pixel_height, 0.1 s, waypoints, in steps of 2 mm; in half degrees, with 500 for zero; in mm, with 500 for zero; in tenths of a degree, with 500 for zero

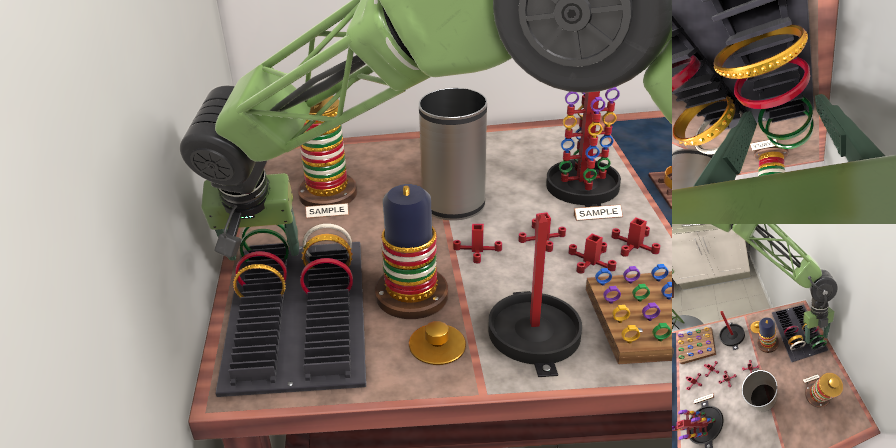R -166 616 846, 0 94 34, -100 0 0, 79. Base. Camera 1515, -6 57 82, 100 10 0

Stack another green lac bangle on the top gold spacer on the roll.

R263251447499500500500 B500500500
